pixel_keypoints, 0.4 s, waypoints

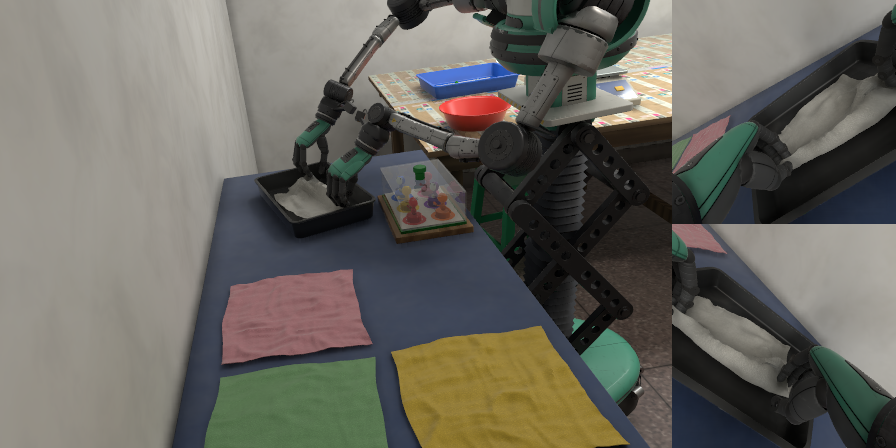R -57 -146 1562, 12 92 39, -89 27 -36, 21, tips 15 29 125, 21 65 125, 4 65 125, -13 66 122, -28 68 109. L 21 -60 1390, 6 86 51, 93 -23 28, 0, tips 16 -45 122, 21 -60 125, 4 -57 125, -12 -54 121, -27 -56 109. Base. Camera 608, -11 -89 -44

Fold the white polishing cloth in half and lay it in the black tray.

R468351505483411506466417504t500496500i500505500m500505500r500505500l500504500 L505394500t500497499i500503499m500502499r500500500l500500500 B500500500
